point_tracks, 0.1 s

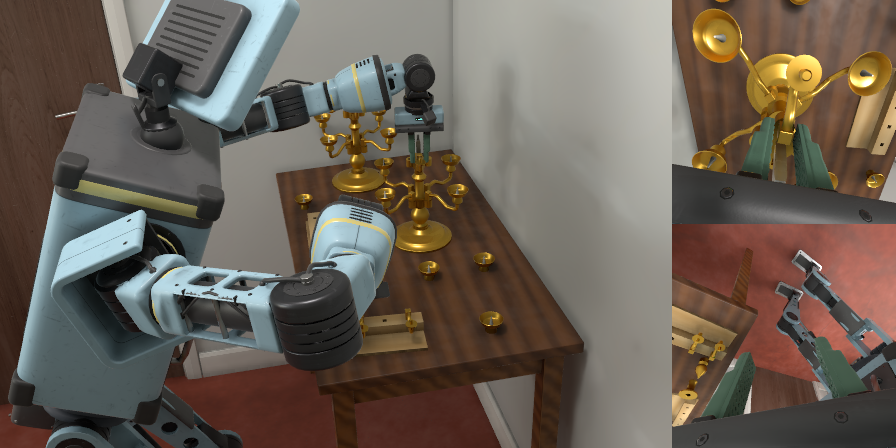R -10 153 1345, -20 76 62, -61 40 -68, 60. L 198 -159 1889, 6 86 50, -100 4 6, 20. Base. Camera 1055, -8 -86 -50
0: (343.4, 261.8, 1.270)
1: (343.1, 302.2, 1.372)
2: (314.0, 324.9, 1.318)
10: (417.7, 108.6, 1.829)
11: (409.8, 156.2, 1.890)
12: (426.8, 155.5, 1.887)
base: (0.000, 0.000, 0.000)

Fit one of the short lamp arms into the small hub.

0: (343.5, 261.8, 1.270)
1: (343.1, 302.2, 1.372)
2: (314.0, 324.9, 1.318)
10: (417.7, 108.7, 1.828)
11: (409.0, 156.4, 1.890)
12: (427.7, 155.5, 1.887)
